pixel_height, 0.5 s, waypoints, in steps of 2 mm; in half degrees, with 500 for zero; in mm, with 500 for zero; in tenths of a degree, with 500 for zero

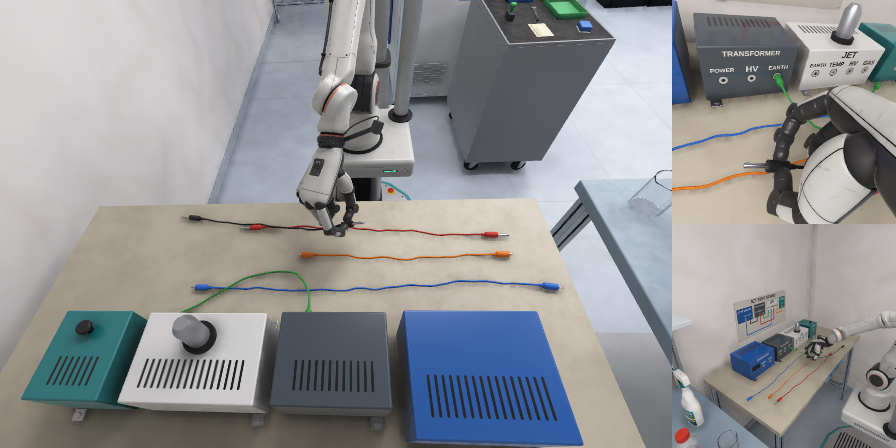R -19 634 448, 31 92 -24, -63 1 -77, 0, tips 24 53 154, 36 79 156, 9 64 89, -14 61 80, -31 59 72. Base. Camera 1564, -5 81 58, 100 6 0

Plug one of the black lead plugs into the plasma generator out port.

R354233466500514500501t506518491i494485491m500500500r500500500l501500501 B500500500
